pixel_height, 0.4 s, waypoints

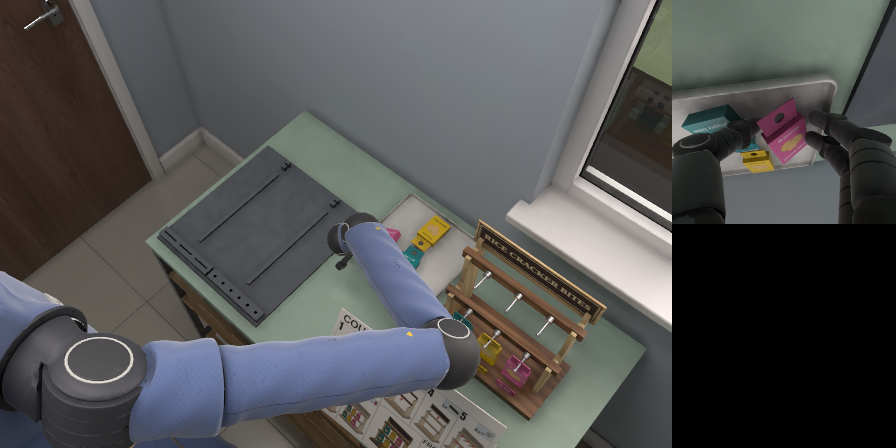R 43 1588 913, 33 86 39, -61 -12 78, 58, tips 0 -41 176, 15 40 178, -15 39 178. Base. Camera 1620, -4 85 53, 100 4 0

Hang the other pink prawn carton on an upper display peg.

R376248031500500500492t500504500i500495500m500496500 B500500500
